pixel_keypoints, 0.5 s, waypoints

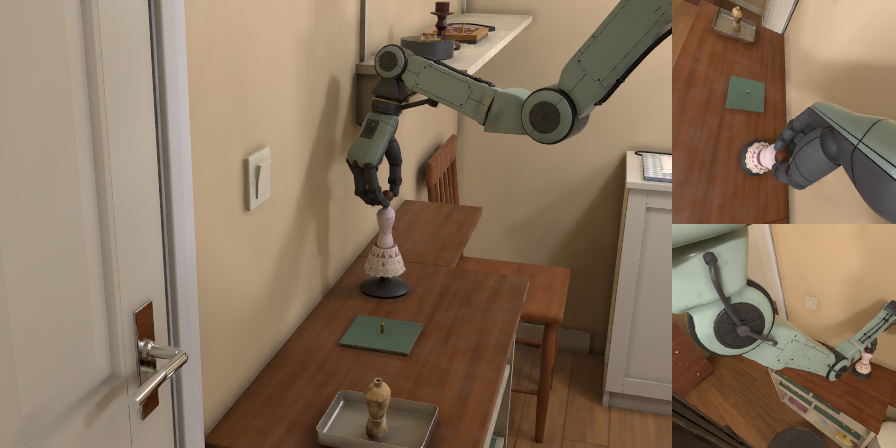R 103 -60 1761, 25 82 51, -71 52 -48, 17, tips 20 37 148, 31 74 150, 8 74 149, -13 50 70. Camera 713, 1 -95 -32

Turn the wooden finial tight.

R530374515554452494543458506t502514496i499493498m500494498r500501498
